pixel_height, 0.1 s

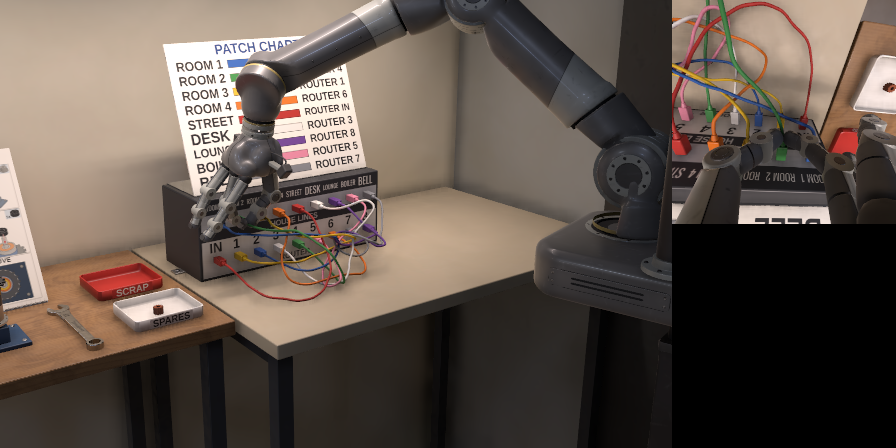R -174 477 1583, -16 98 14, -77 -4 -64, 0, tips 0 -13 174, 30 106 172, 0 9 175, -30 95 176. Base. Camera 604, 0 29 96, 100 0 0

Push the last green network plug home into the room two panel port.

R245217128500500500500t500508495i500505496m500483490r500511494 B500500500
